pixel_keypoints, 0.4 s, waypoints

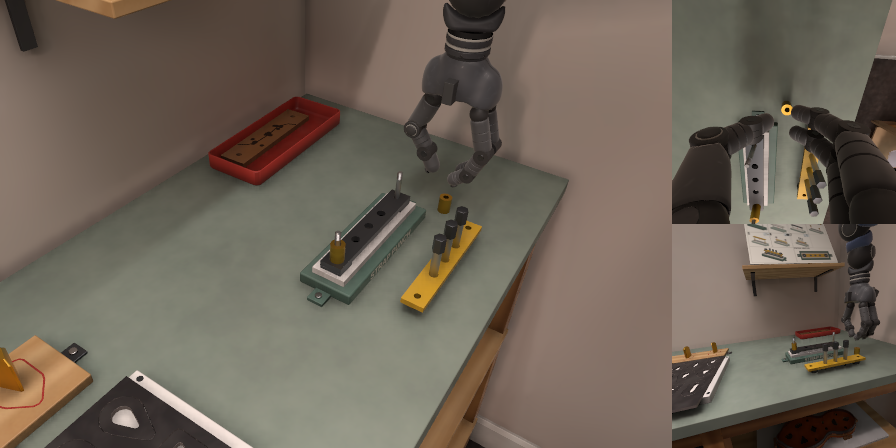R 170 -88 859, -2 79 62, 84 35 -41, 21, tips 0 -25 175, 15 18 176, -15 18 177. Base. Camera 1403, 4 -78 -62

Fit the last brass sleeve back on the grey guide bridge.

R620318512595418512622433510t500501501i500504502m500504502 B500500500
